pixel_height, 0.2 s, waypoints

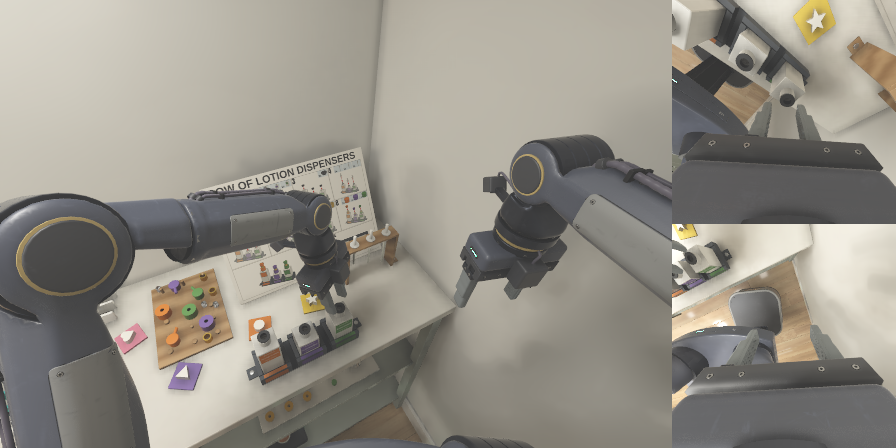R 231 407 269, 0 100 -1, 99 0 17, 74. L -1 554 353, 23 97 -12, 48 0 88, 35. Base. Camera 696, 0 69 72, 100 0 0

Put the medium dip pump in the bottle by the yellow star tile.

R440265256501500500443 L288296164500500501500 B500500500
